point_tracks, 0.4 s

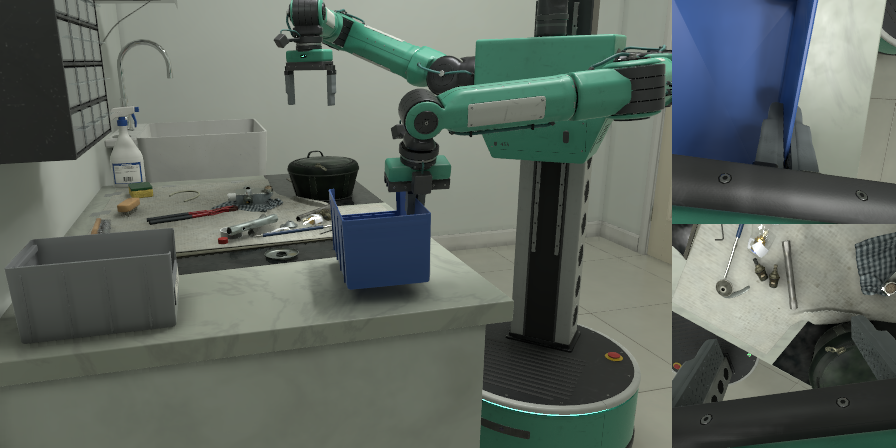R -63 -309 1459, 3 96 27, -84 -12 52, 110. L 146 -8 1096, 1 86 52, 99 -6 9, 3. Camera 1128, -2 -96 -27
0: (307.9, 49.3, 1.426)
1: (331.8, 99.7, 1.425)
2: (289.0, 99.0, 1.492)
10: (417.0, 160.5, 1.034)
11: (418.7, 218.4, 1.097)
12: (406.7, 219.1, 1.095)

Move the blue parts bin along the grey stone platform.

0: (308.1, 49.2, 1.426)
1: (331.9, 99.7, 1.425)
2: (289.1, 98.9, 1.492)
10: (418.9, 160.7, 1.027)
11: (424.7, 219.5, 1.086)
12: (413.7, 219.2, 1.090)
